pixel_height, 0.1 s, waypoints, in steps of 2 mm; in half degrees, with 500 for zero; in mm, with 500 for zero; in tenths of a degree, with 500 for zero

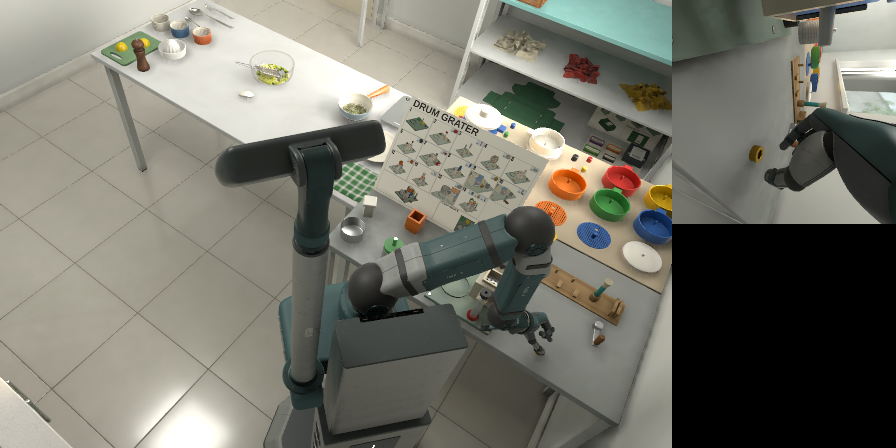R 680 1256 617, 54 71 -45, 64 0 77, 21, tips 15 22 125, 15 73 125, 7 44 74. Base. Camera 2150, 6 78 63, 100 -7 0

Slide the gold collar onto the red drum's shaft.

R541346439500500500499t500500500i500500501m500500500 B500500500
